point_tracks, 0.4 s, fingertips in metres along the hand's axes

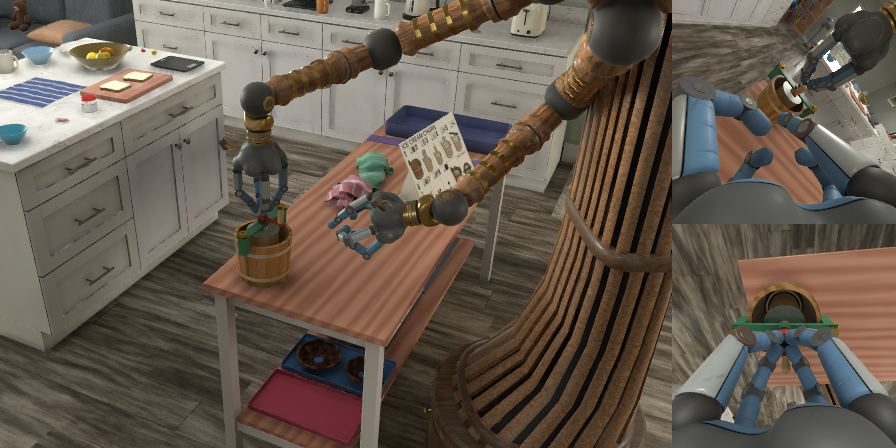R -187 -45 1788, -2 86 50, 96 -12 24, 11, tips 0 -14 178, 15 0 179, 0 16 178, -15 0 178. L -3 2 1706, -93 13 35, -28 -87 -41, 15, tips 0 0 178, 34 0 132, 0 -34 132, -34 0 132. Base. Camera 1714, 2 -87 -50
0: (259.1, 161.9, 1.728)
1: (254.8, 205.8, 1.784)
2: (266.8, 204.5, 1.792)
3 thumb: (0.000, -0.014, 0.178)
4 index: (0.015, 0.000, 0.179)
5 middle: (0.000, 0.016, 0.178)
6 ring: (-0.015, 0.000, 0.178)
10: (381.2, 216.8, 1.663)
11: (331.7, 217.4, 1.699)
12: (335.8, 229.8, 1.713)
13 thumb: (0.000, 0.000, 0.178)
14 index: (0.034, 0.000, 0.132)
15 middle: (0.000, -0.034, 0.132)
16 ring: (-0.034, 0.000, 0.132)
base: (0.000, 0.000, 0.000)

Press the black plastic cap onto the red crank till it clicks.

0: (259.4, 164.7, 1.732)
1: (257.1, 208.2, 1.790)
2: (265.0, 207.3, 1.795)
3 thumb: (0.000, -0.007, 0.174)
4 index: (0.004, 0.000, 0.172)
5 middle: (0.000, 0.005, 0.173)
6 ring: (-0.004, 0.000, 0.172)
10: (381.2, 216.7, 1.663)
11: (331.8, 217.3, 1.699)
12: (335.8, 229.7, 1.713)
14 index: (0.034, 0.000, 0.133)
15 middle: (0.000, -0.035, 0.132)
